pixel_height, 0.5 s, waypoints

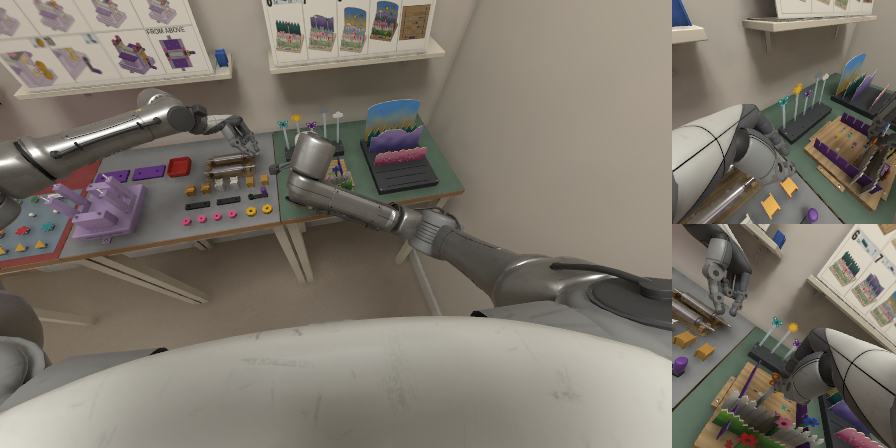R -89 488 494, -4 97 25, -17 -25 95, 0, tips 18 46 133, 18 57 135, 7 49 68, -11 47 60. L -256 484 546, 50 85 -20, -23 -9 -97, 3, tips 16 -37 134, 17 -65 136, 7 -47 80, -11 -43 71. Base. Camera 620, 0 86 50, 100 0 0

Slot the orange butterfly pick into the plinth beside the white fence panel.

R305165124500500500500t504538477i509459472m500499501r500499500 L252149136t500500500i500499499m500501499r500500500 B500500500
